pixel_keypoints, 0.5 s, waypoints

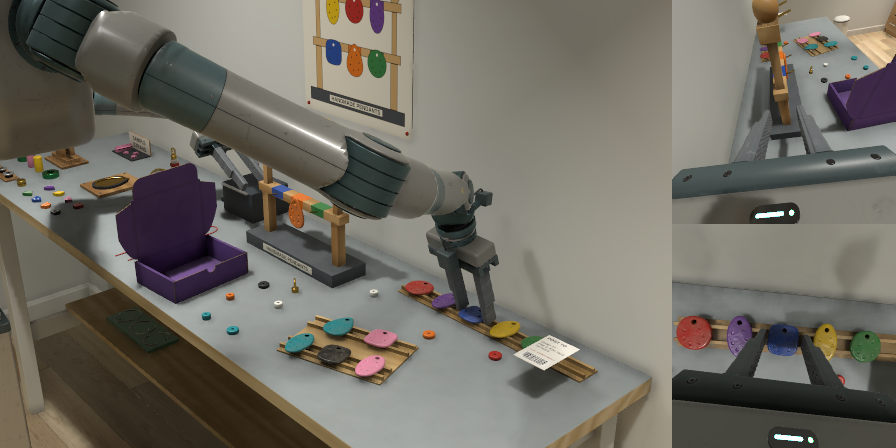R 256 156 1638, 26 81 53, 60 30 -74, 59. L -187 -96 1989, 57 71 -41, -76 27 -59, 42. Base. Camera 826, -2 -92 -40

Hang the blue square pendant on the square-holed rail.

R625552500625617498650637504 L388380500 B500500500
